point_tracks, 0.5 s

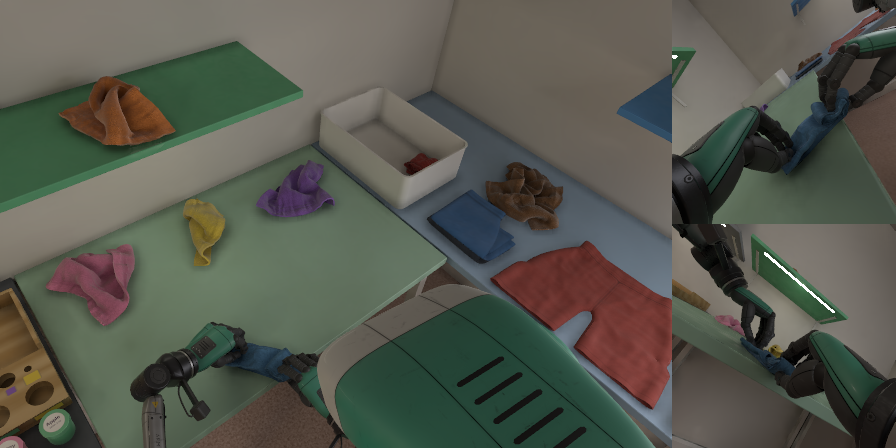R -105 320 1071, -64 -9 77, -30 -88 -36, 6, tips 16 40 122, 21 61 125, 4 61 125, -13 57 122, -28 58 109. L -210 276 1088, 26 33 91, -60 79 -12, 0, tips 15 -39 124, 21 -53 125, 4 -53 125, -13 -49 122, -28 -50 109. Base. Camera 1015, 9 -68 -72
0: (320.3, 392.8, 0.979)
1: (287.8, 377.8, 1.076)
2: (283.7, 368.4, 1.067)
3: (0.016, 0.040, 0.122)
4: (0.021, 0.061, 0.125)
5: (0.004, 0.061, 0.125)
6: (-0.013, 0.057, 0.122)
7: (-0.028, 0.058, 0.109)
10: (211.2, 344.1, 0.979)
11: (234.9, 354.1, 1.087)
12: (240.7, 346.5, 1.089)
13: (0.015, -0.039, 0.124)
14: (0.021, -0.053, 0.125)
15: (0.004, -0.053, 0.125)
16: (-0.013, -0.049, 0.122)
17: (-0.028, -0.050, 0.109)
base: (0.000, 0.000, 0.000)

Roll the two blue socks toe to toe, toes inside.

0: (312.2, 369.6, 0.964)
1: (286.8, 372.6, 1.064)
2: (281.7, 365.0, 1.061)
3: (0.016, 0.048, 0.119)
4: (0.020, 0.052, 0.123)
5: (0.005, 0.058, 0.124)
6: (-0.012, 0.055, 0.122)
10: (211.2, 344.1, 0.979)
11: (235.0, 354.1, 1.087)
12: (240.7, 346.5, 1.089)
13: (0.015, -0.038, 0.124)
16: (-0.013, -0.048, 0.122)
